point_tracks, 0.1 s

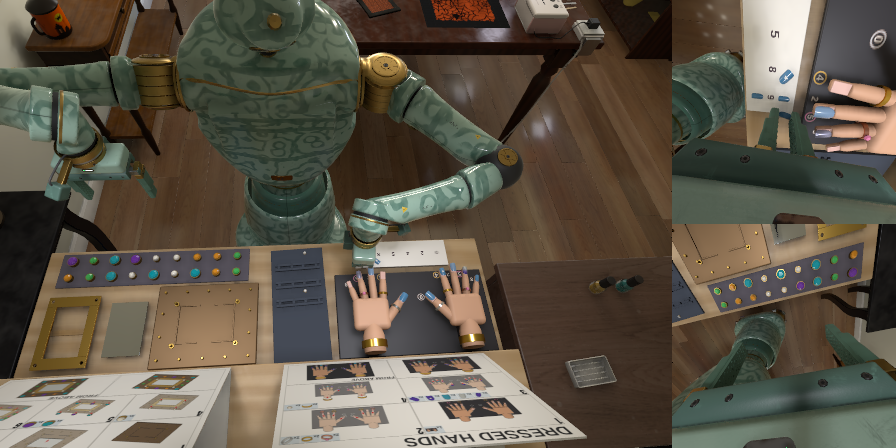R -423 -63 746, -4 46 89, -100 3 -7, 110. L 57 83 935, -5 47 88, -5 88 -47, 16. Base. Camera 1682, 5 -47 -88
0: (86.0, 152.7, 0.640)
1: (153.1, 189.8, 0.751)
2: (84.3, 191.7, 0.742)
10: (364.1, 235.4, 0.829)
11: (358.0, 263.7, 0.926)
12: (358.4, 250.3, 0.943)
base: (0.000, 0.000, 0.000)

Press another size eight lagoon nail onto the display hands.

0: (86.0, 152.7, 0.639)
1: (153.1, 189.8, 0.751)
2: (84.3, 191.7, 0.742)
10: (364.4, 232.2, 0.805)
11: (356.7, 260.5, 0.904)
12: (360.9, 248.1, 0.919)
